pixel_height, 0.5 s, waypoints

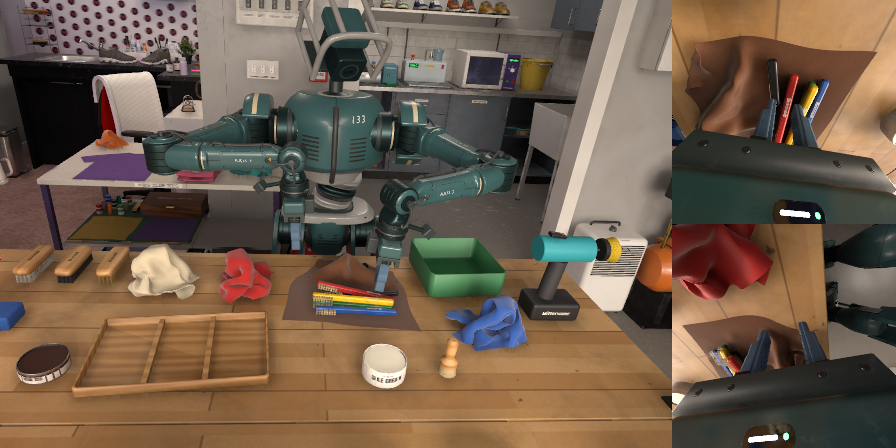R -68 518 999, 5 100 1, -3 0 100, 40. L 129 552 880, -9 100 1, -4 1 -100, 23. Base. Camera 604, 2 43 90, 100 -6 0

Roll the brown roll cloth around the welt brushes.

R295239086 L386266078500495495508 B500500500
